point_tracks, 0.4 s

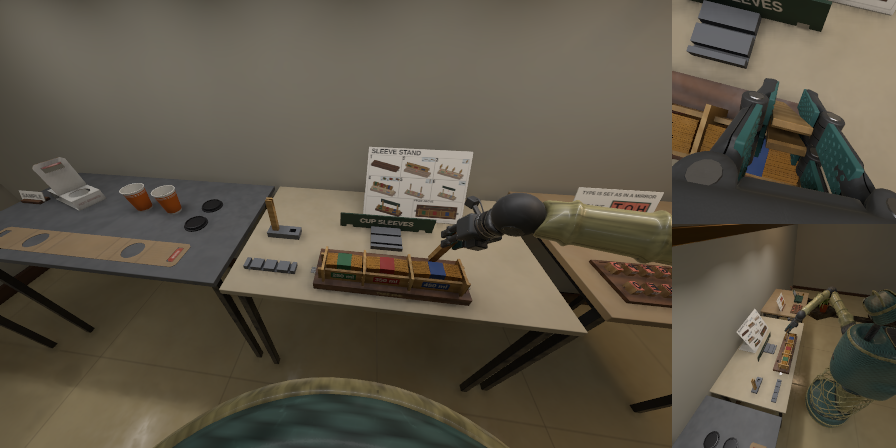R 344 47 669, -8 28 96, 98 20 2, 23. Base. Camera 1443, 0 -75 -66
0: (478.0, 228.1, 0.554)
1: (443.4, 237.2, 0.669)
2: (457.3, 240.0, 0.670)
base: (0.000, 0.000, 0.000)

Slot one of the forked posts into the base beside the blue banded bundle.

0: (477.6, 229.4, 0.558)
1: (447.1, 239.0, 0.672)
2: (453.6, 240.3, 0.672)
base: (0.000, 0.000, -0.001)
